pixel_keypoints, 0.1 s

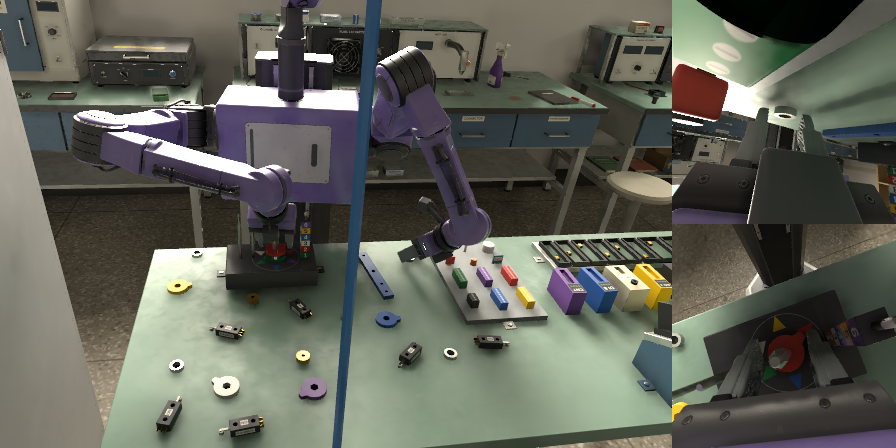R -134 35 1137, -3 49 87, 100 6 0, 52. L 180 70 1241, -48 32 82, -77 29 -57, 36. Base. Camera 698, 5 -86 -51

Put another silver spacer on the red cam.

R435444472 L605520500 B500500500
